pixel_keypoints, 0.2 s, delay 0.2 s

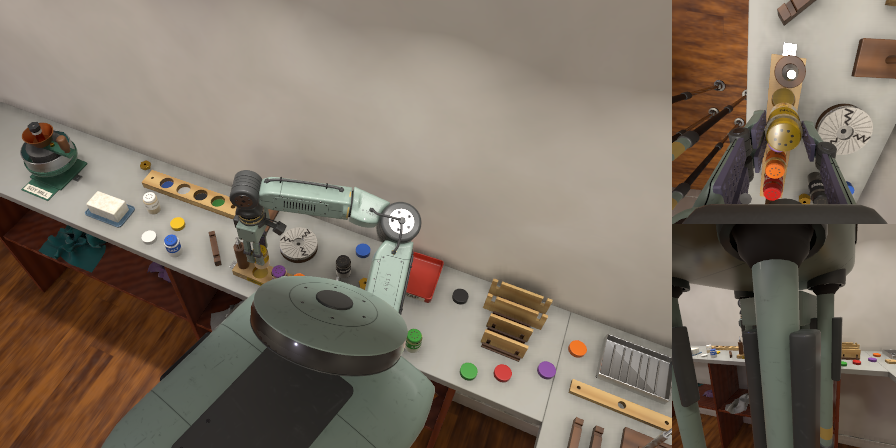R -203 71 1551, 2 61 79, 31 -76 57, 41. Base. Camera 1405, -1 -60 -80

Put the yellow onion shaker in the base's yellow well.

R415510522418561522424538519 B500500500
